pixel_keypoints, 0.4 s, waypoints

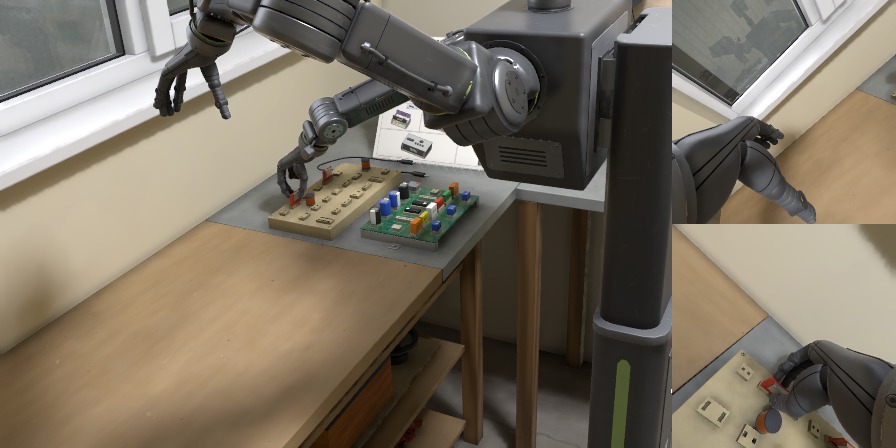R -90 -69 1813, 9 89 44, -86 -16 49, 14, tips 12 26 104, 20 52 105, 5 52 105, -8 34 55, -18 33 50. L -206 -172 1243, 9 89 44, 86 16 -49, 81, tips 13 10 103, 18 -89 104, 3 -90 105, -11 -90 102, -24 -88 86. Base. Camera 796, -9 -89 -44

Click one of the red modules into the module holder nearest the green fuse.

R452377500464454501453451500t500504500i500495500m500495500r500500500l500500500 L350211500 B500500500
